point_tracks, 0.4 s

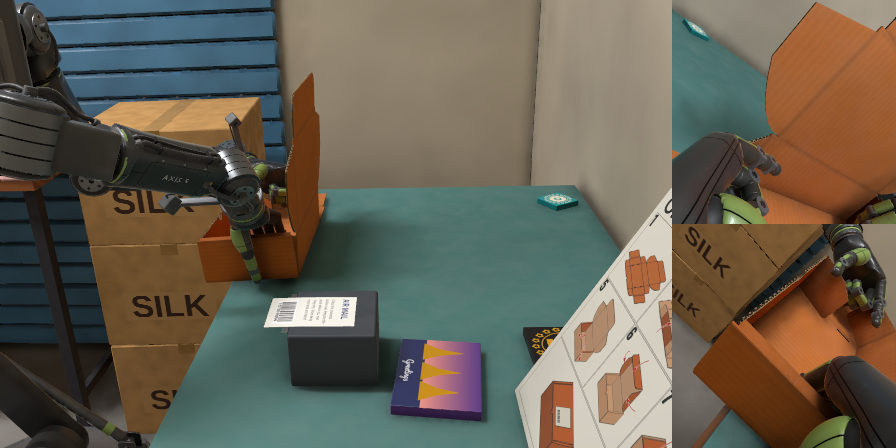R -131 76 1144, 18 91 37, -4 -37 93, 25, tips 15 28 124, 21 70 126, 4 66 125, -13 66 121, -28 68 109. L -122 -57 1340, 2 54 -84, -100 5 1, 60, tips 18 4 124, 15 -99 126, 7 -44 74, -10 -40 66, -21 -39 60. Base. Camera 1297, -5 -93 -38
0: (239.7, 202.3, 1.099)
1: (255.0, 275.0, 1.123)
2: (257.0, 263.2, 1.165)
3: (0.015, 0.028, 0.124)
4: (0.021, 0.070, 0.126)
5: (0.004, 0.066, 0.125)
6: (-0.013, 0.066, 0.121)
7: (-0.028, 0.068, 0.109)
10: (275.7, 164.6, 1.441)
11: (251.8, 194.6, 1.340)
12: (292.7, 192.5, 1.339)
13: (0.018, 0.004, 0.124)
14: (0.015, -0.099, 0.126)
15: (0.007, -0.044, 0.074)
16: (-0.010, -0.040, 0.066)
17: (-0.021, -0.039, 0.060)
base: (0.000, 0.000, 0.000)

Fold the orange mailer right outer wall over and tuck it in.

0: (225.5, 203.1, 1.107)
1: (255.0, 272.2, 1.122)
2: (259.6, 261.1, 1.164)
4: (0.021, 0.068, 0.126)
6: (-0.012, 0.065, 0.121)
10: (274.6, 154.6, 1.432)
11: (250.8, 184.2, 1.332)
12: (291.5, 181.7, 1.330)
13: (0.006, 0.003, 0.124)
14: (0.015, -0.099, 0.125)
